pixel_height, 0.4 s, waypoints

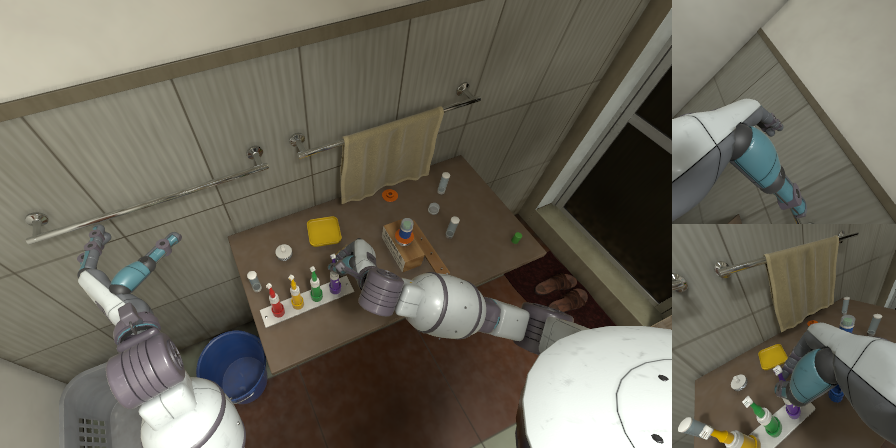R -16 926 520, -61 76 23, 43 7 90, 0, tips 22 44 153, 24 70 155, 9 56 78. L -378 581 381, 11 10 99, 99 -3 -11, 119, tips 21 13 152, 30 -130 154, 6 -130 154. Base. Camera 1106, -2 82 57, 100 2 0

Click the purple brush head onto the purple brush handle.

R335263176t502511496i502489496m500500500 L134237525
